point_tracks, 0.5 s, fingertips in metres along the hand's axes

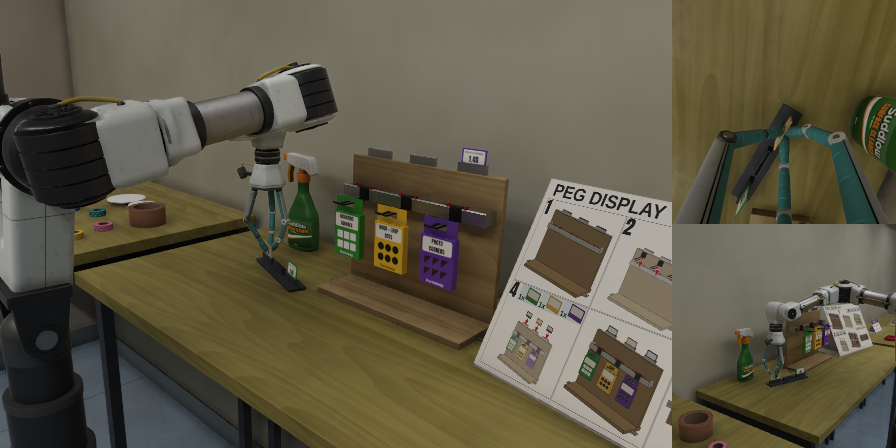R -161 53 1401, -1 96 27, 90 -10 42, 2, tips 0 -8 200, 6 4 200, -6 4 200. Base. Camera 485, 1 -96 -27
0: (267.2, 196.4, 1.368)
1: (263.6, 245.6, 1.396)
2: (272.4, 244.5, 1.405)
3 thumb: (0.000, -0.008, 0.200)
4 index: (0.006, 0.004, 0.200)
5 middle: (-0.006, 0.004, 0.200)
base: (0.000, 0.000, 0.000)

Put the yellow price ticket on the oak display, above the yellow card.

0: (267.8, 182.5, 1.357)
1: (264.6, 232.3, 1.385)
2: (272.5, 231.3, 1.393)
3 thumb: (0.000, -0.001, 0.198)
4 index: (0.001, 0.000, 0.197)
5 middle: (-0.004, 0.001, 0.198)
